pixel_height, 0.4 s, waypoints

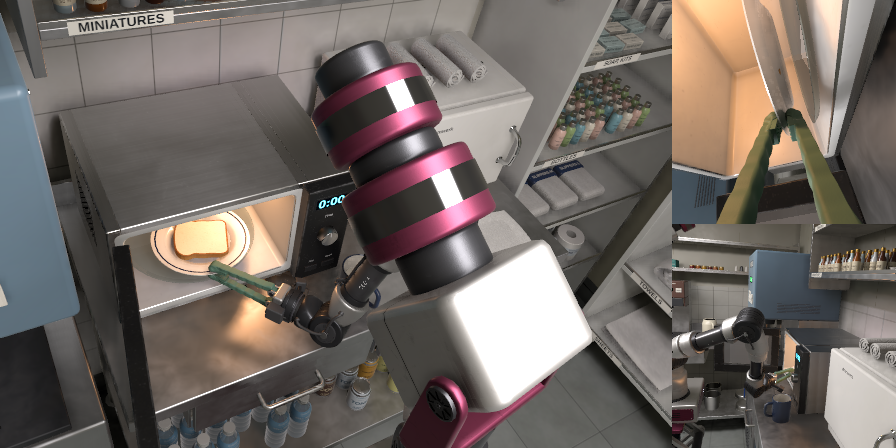R -89 1034 821, -92 -1 39, -4 100 -5, 4. Camera 1127, 11 72 69, 99 -15 0

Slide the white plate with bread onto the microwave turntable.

R196249090499513500496
